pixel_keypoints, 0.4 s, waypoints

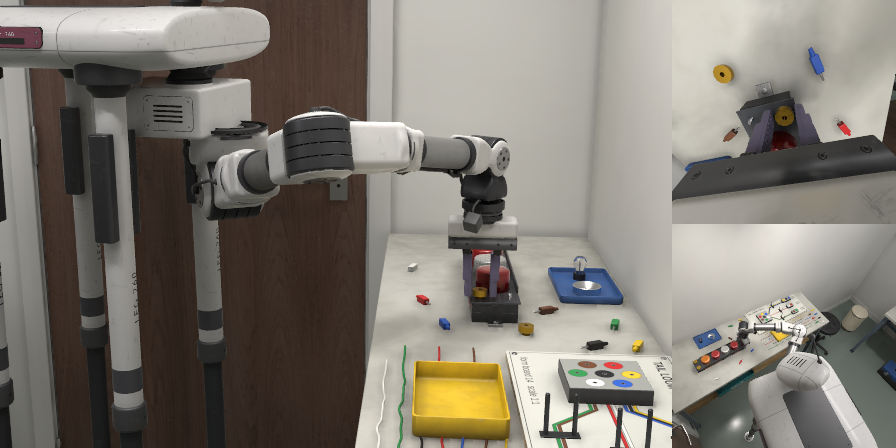R 242 108 1549, 0 97 23, -99 -3 12, 30. Base. Camera 1389, 0 -97 -24

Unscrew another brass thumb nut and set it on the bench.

R645491500648594503637595497 B500500500
